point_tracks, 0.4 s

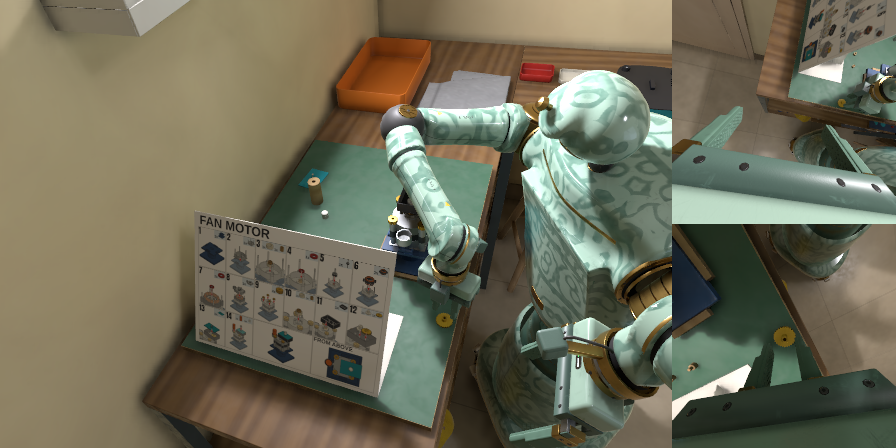R 228 175 973, 11 69 72, 79 37 -48, 30. L 242 213 587, -37 50 78, 36 -70 61, 110. Base. Camera 1728, -11 -69 -72
0: (448.3, 271.8, 0.887)
1: (433.6, 301.7, 0.986)
2: (455.5, 312.8, 0.961)
10: (606.2, 367.9, 0.493)
11: (532.4, 347.2, 0.627)
12: (521.3, 443.2, 0.547)
base: (0.000, 0.000, 0.000)

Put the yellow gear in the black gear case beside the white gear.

0: (447.7, 278.8, 0.901)
1: (433.3, 307.5, 0.999)
2: (454.9, 318.7, 0.975)
10: (606.2, 367.9, 0.493)
11: (532.4, 347.2, 0.627)
12: (521.4, 443.2, 0.547)
